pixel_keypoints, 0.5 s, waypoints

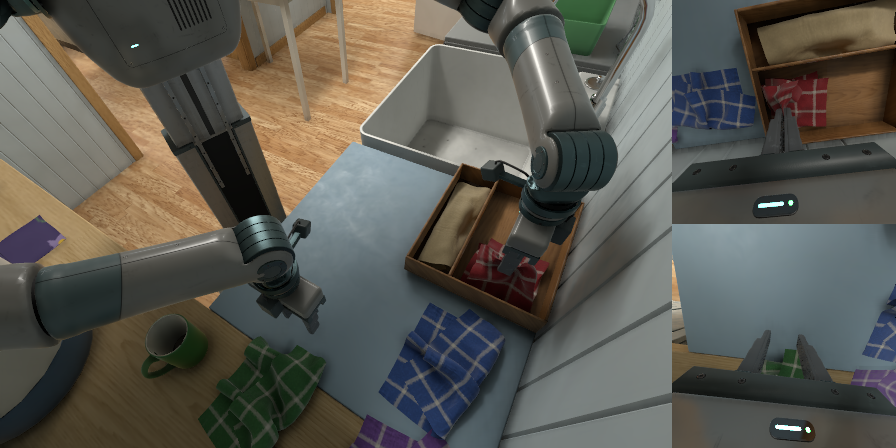R -68 183 650, 11 58 81, 83 39 -40, 49. L 315 76 615, 11 59 80, 55 -71 44, 3. Base. Camera 669, -11 -58 -81

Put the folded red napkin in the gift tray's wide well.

R450602500450626500478653500 L699487579678534568673550566
